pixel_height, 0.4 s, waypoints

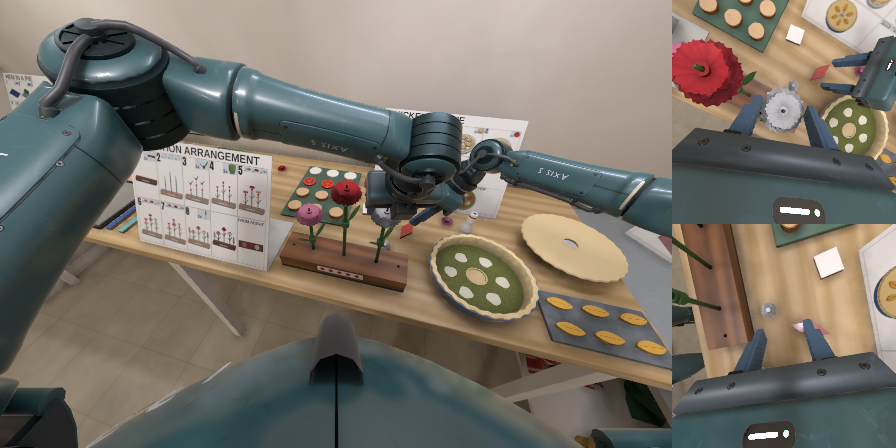R 213 415 442, -48 87 13, 26 0 97, 52. L 104 304 337, 0 87 50, 100 0 1, 59. Base. Head 0 46. Camera 534, 0 72 70, 100 0 0

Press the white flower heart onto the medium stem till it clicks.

R412215113 L388206239500500500507 B500500500
